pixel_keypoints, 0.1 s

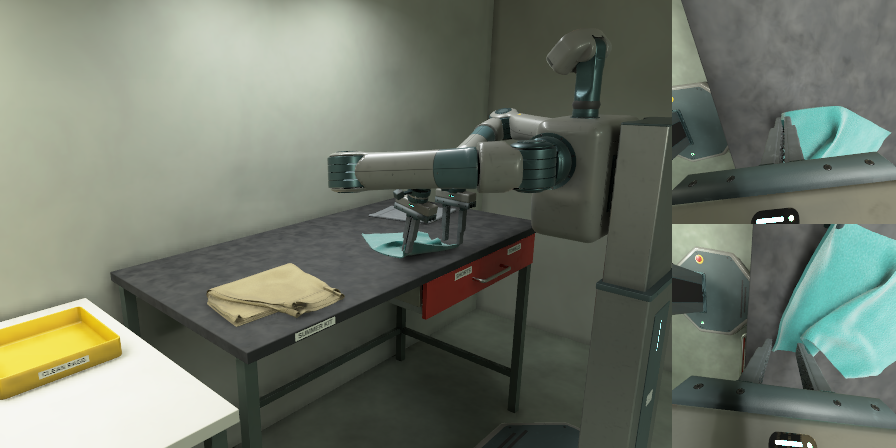R 391 49 1793, 0 96 29, -70 -21 68, 45. L 225 76 1686, -13 90 41, -69 -37 62, 3. Base. Camera 1432, -2 -96 -27

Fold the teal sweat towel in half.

R619476497623531500610524496 L577483500568533498572536502
